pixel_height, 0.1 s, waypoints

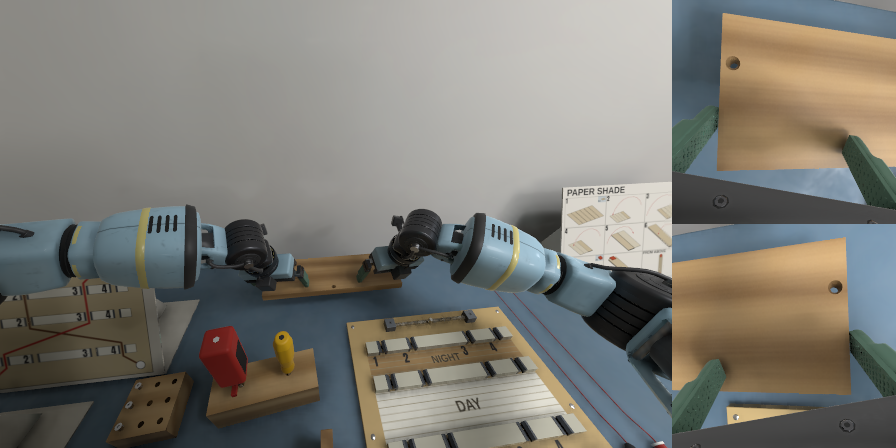R 120 455 415, -21 92 32, 95 12 27, 110. L -136 455 386, 14 92 36, 99 -13 -5, 110. Base. Camera 547, 0 57 82, 100 0 0

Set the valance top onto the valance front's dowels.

R377263137500495504500 L285270137502505497500 B499500500
